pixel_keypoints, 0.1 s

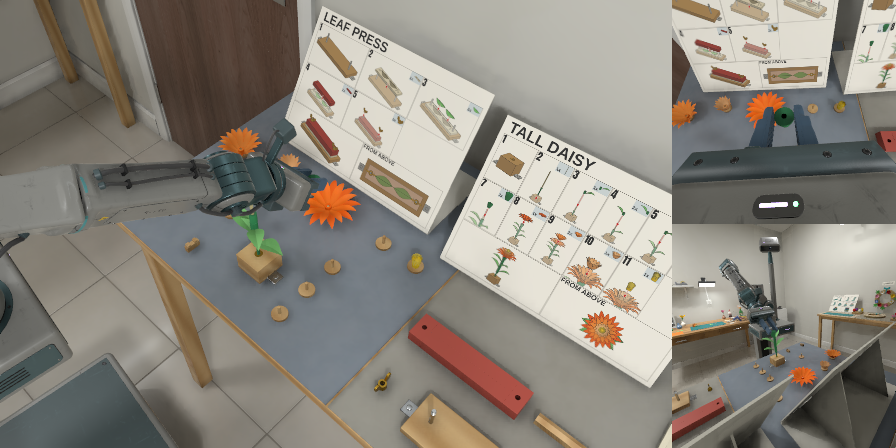R -39 -74 1050, 50 -8 86, 77 49 -40, 24. Camera 1793, 0 -63 -78

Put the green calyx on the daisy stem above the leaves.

R400423468439414469454428473
